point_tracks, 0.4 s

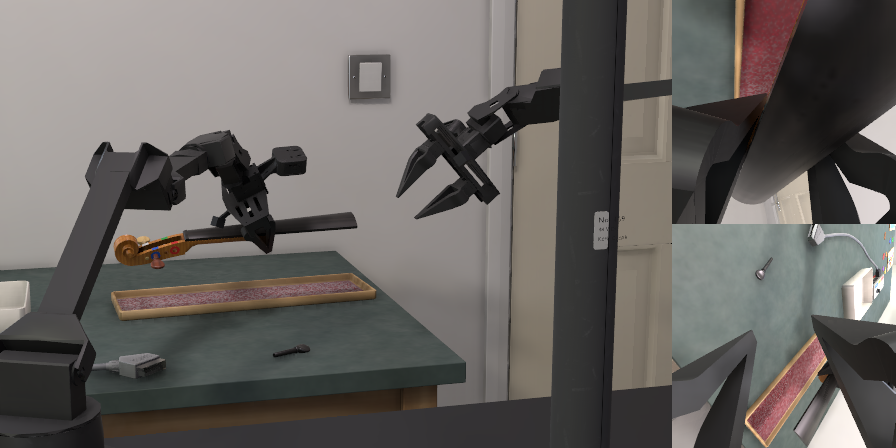R 107 -31 1559, -74 67 -3, -64 -72 -28, 40. L -112 28 1767, 32 71 63, -32 -54 78, 26. Camera 461, -1 -98 -18
0: (473.2, 143.8, 1.563)
1: (423.9, 216.2, 1.568)
2: (397.5, 185.5, 1.551)
10: (236.8, 185.4, 1.692)
11: (261.3, 232.3, 1.785)
12: (269.0, 248.3, 1.749)

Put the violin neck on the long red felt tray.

0: (473.1, 144.0, 1.564)
1: (423.8, 216.3, 1.568)
2: (397.4, 185.6, 1.551)
10: (235.1, 187.2, 1.697)
11: (261.3, 234.4, 1.787)
12: (266.2, 247.8, 1.759)
